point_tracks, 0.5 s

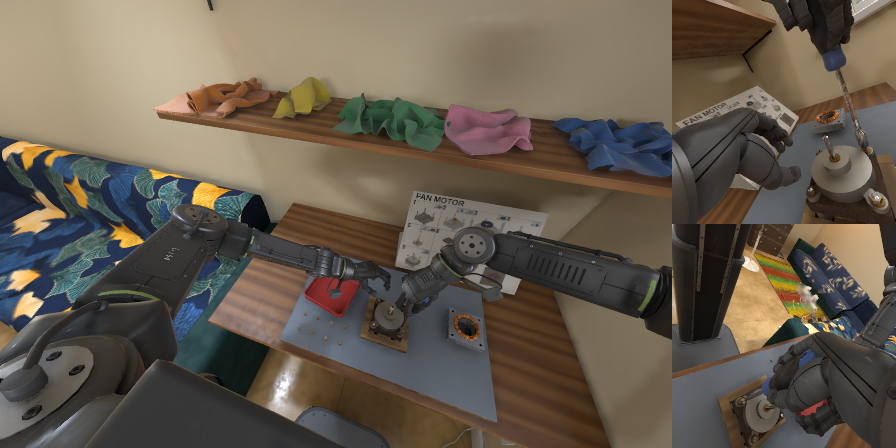R 181 194 515, 7 73 68, -97 20 -12, 21, tips 13 21 104, 20 53 106, 5 56 105, -8 36 47, -18 35 43. L 128 190 656, 49 73 49, -86 49 12, 26, tips 12 -20 104, 20 -59 106, 5 -58 105, -8 -34 55, -18 -33 50. Base. Camera 752, 0 -70 -71
0: (424.4, 278.1, 0.433)
1: (422.1, 305.3, 0.517)
2: (405.7, 309.7, 0.513)
3: (0.013, 0.021, 0.104)
4: (0.020, 0.053, 0.106)
5: (0.005, 0.056, 0.105)
6: (-0.008, 0.036, 0.047)
7: (-0.018, 0.035, 0.043)
10: (361.3, 261.7, 0.597)
11: (372.0, 291.6, 0.658)
12: (385.8, 284.4, 0.653)
13: (0.012, -0.020, 0.104)
14: (0.020, -0.059, 0.106)
15: (0.005, -0.058, 0.105)
16: (-0.008, -0.034, 0.055)
17: (-0.018, -0.033, 0.050)
base: (0.000, 0.000, 0.000)

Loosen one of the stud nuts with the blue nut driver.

0: (428.0, 275.8, 0.436)
1: (418.2, 310.9, 0.508)
2: (408.7, 303.1, 0.522)
3: (0.013, 0.032, 0.102)
4: (0.020, 0.048, 0.104)
5: (0.006, 0.051, 0.104)
6: (-0.009, 0.035, 0.047)
10: (361.4, 261.8, 0.597)
11: (372.0, 291.7, 0.658)
12: (385.9, 284.5, 0.652)
14: (0.020, -0.059, 0.105)
15: (0.005, -0.059, 0.105)
16: (-0.008, -0.034, 0.056)
17: (-0.018, -0.033, 0.049)
